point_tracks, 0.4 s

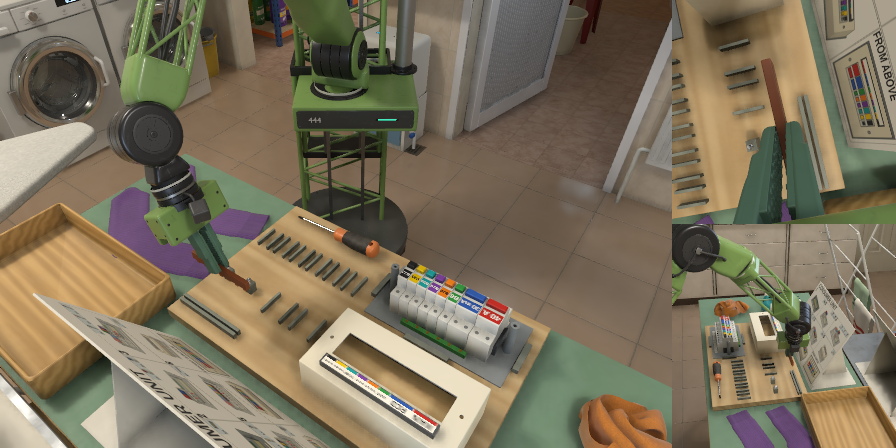R -185 77 802, 36 84 40, -60 54 -60, 7. Base. Camera 720, -3 -75 -66
0: (184.8, 206.9, 0.754)
1: (226.5, 265.8, 0.810)
2: (214.4, 275.5, 0.794)
base: (0.000, 0.000, 0.000)

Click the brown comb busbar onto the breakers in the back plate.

0: (249.3, 201.1, 0.756)
1: (285.3, 261.3, 0.810)
2: (277.1, 268.6, 0.798)
